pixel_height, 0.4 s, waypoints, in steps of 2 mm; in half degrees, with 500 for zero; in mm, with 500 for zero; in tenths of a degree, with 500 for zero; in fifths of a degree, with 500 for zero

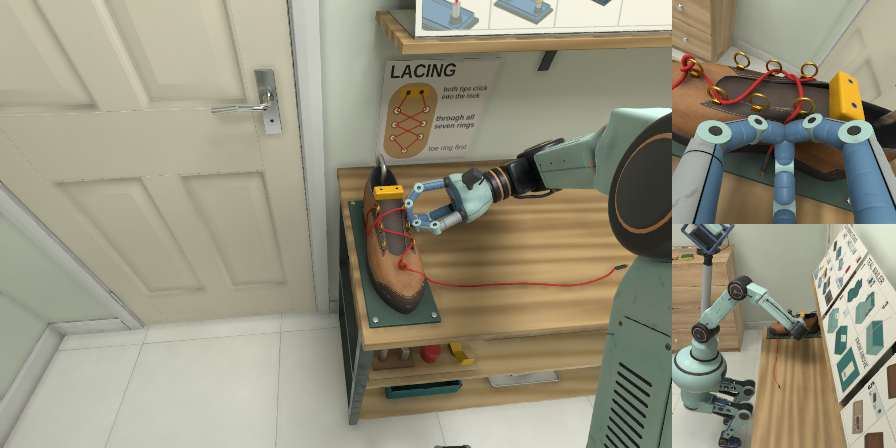R 136 402 404, -91 41 -11, -8 9 99, 0, tips 0 -6 135, 7 4 135, -6 4 136. Base. Head -5 46. Camera 1305, 0 72 70, 100 0 0

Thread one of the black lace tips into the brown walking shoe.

R406218451t500508494i491495493m510493492 B500500500 E499500
